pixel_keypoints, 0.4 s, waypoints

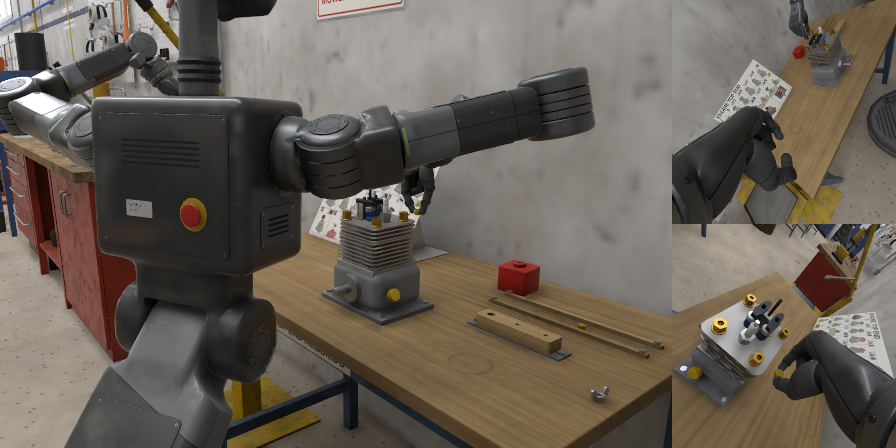R 175 -36 1217, 1 97 24, -73 -15 66, 3, tips 16 34 125, 16 58 125, 7 45 62, -10 42 56, -22 42 51. L -361 -222 1384, 0 97 24, -100 2 -7, 12, tips 17 -28 106, 17 -67 108, 6 -43 74, -10 -40 66, -21 -39 59. Base. Camera 1233, -1 -97 -24

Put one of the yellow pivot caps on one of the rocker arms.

R541324488545410492537410483t501511497i501491497m500500500r500499500l501499501 L349289501344364500360364501t500500500i500501500m500500500r500500499l500500500 B500500500
